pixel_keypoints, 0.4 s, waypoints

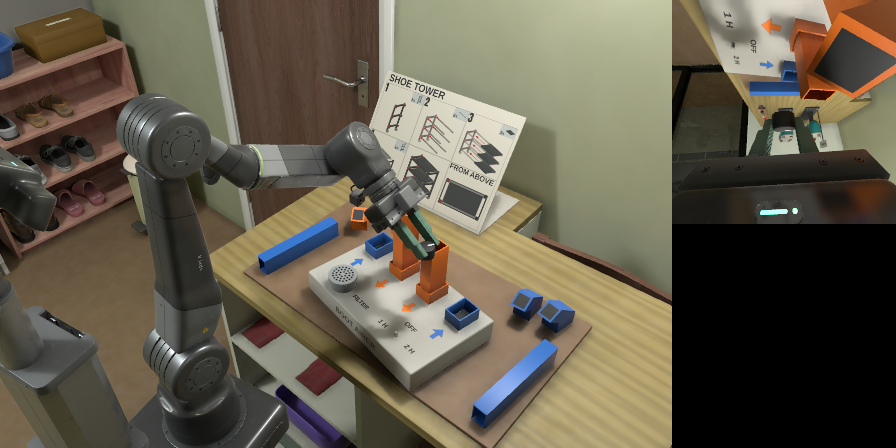R 164 41 1088, 60 80 6, 63 -51 59, 30. Base. Camera 956, -5 -78 -62

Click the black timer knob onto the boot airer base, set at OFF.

R515557492557632510562609509
